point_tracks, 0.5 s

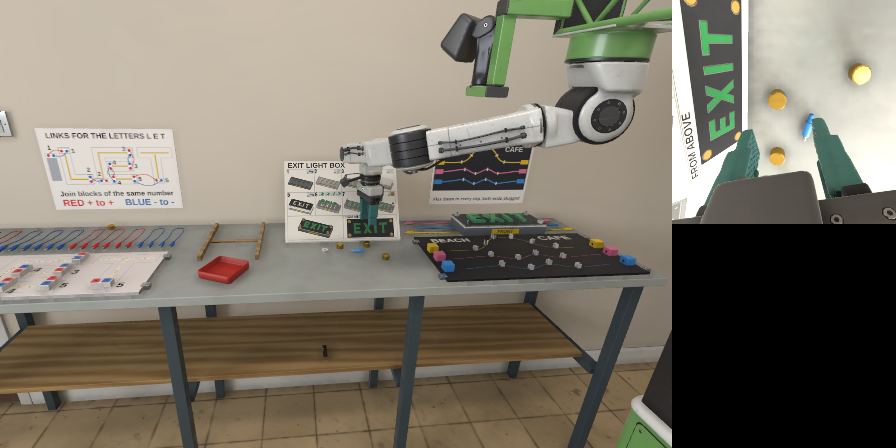R 110 -19 1247, -2 93 36, 38 34 -86, 50. Base. Camera 537, 2 -93 -36
0: (368.9, 183.4, 1.204)
1: (362.6, 214.2, 1.277)
2: (372.0, 220.9, 1.217)
base: (0.000, 0.000, 0.000)

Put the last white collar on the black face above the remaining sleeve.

0: (369.0, 183.3, 1.204)
1: (362.6, 214.2, 1.277)
2: (372.0, 220.9, 1.217)
base: (-0.013, 0.087, 0.000)
